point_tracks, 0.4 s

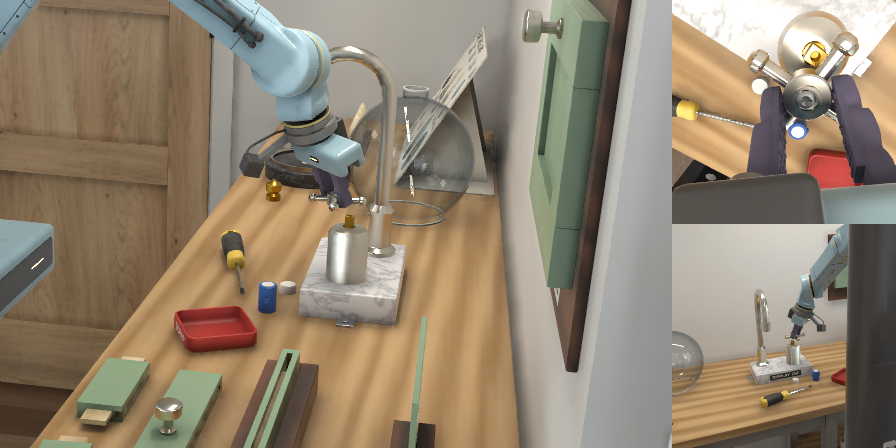R -9 -45 1444, 25 82 52, 60 29 -75, 28. Base. Camera 1415, 6 -95 -32
0: (305.0, 112.3, 1.382)
1: (318.2, 185.2, 1.462)
2: (339.2, 194.6, 1.427)
base: (0.000, 0.000, 0.000)

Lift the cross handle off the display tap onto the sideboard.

0: (229.1, 153.0, 1.394)
1: (250.9, 225.2, 1.467)
2: (263.6, 234.3, 1.435)
